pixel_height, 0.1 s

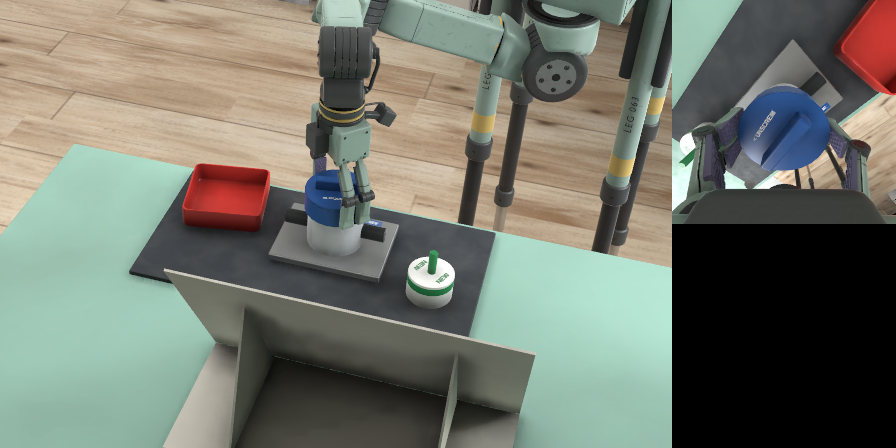R 46 1015 1286, 0 100 -1, -48 0 88, 95. Camera 1114, 3 64 77, 100 -4 0

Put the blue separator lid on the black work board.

R336195102500500500491
